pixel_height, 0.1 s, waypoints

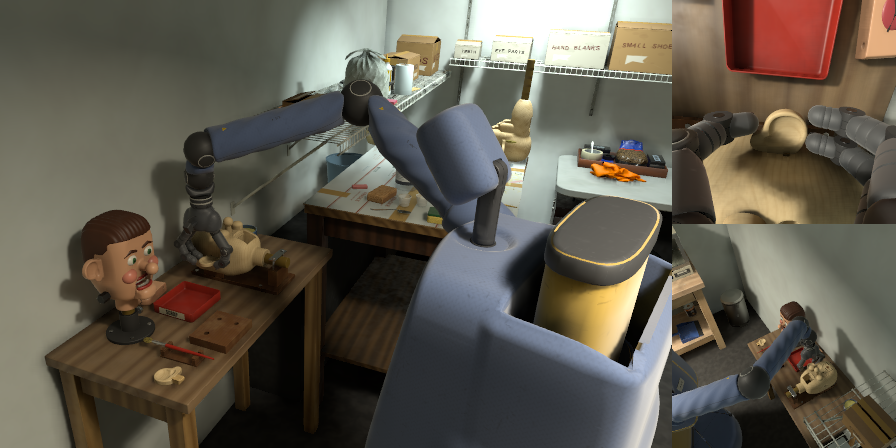R -346 738 1364, 1 100 0, -93 1 36, 48, tips 0 -38 166, 15 32 160, -15 34 160. Base. Camera 813, 1 41 91, 100 -3 0

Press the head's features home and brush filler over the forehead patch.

R205260083501501501509t500496503i500511513m500510513 B500500500
